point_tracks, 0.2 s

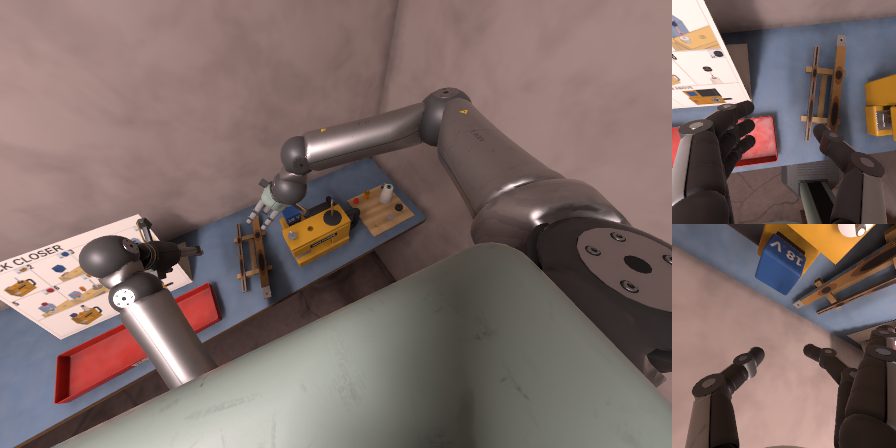R -200 -83 707, -42 -1 91, -46 86 -20, 45, tips 0 -32 145, 23 98 133, 0 30 146, -23 102 129. L -435 94 632, -13 15 98, 94 -28 17, 68, tips 0 44 145, 23 -42 147, 0 -42 147, -23 -42 147. Base. Camera 841, 0 -52 -85
0: (279.0, 192.2, 0.598)
1: (277.1, 188.0, 0.714)
2: (266.4, 205.3, 0.701)
3: (0.000, -0.032, 0.145)
4: (0.023, 0.098, 0.133)
5: (0.000, 0.030, 0.146)
6: (-0.023, 0.102, 0.129)
10: (152.4, 256.1, 0.514)
11: (197.3, 251.6, 0.639)
12: (164.2, 261.2, 0.624)
13: (0.000, 0.044, 0.145)
14: (0.023, -0.042, 0.147)
15: (0.000, -0.042, 0.147)
16: (-0.023, -0.042, 0.147)
base: (0.000, 0.000, 0.000)

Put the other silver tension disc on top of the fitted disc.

0: (283.3, 193.4, 0.613)
1: (284.7, 187.1, 0.730)
2: (268.9, 199.9, 0.716)
3: (0.000, -0.033, 0.145)
4: (0.023, 0.102, 0.129)
6: (-0.023, 0.102, 0.130)
10: (152.4, 256.1, 0.514)
11: (197.5, 251.6, 0.639)
12: (164.1, 261.2, 0.624)
13: (0.000, 0.045, 0.145)
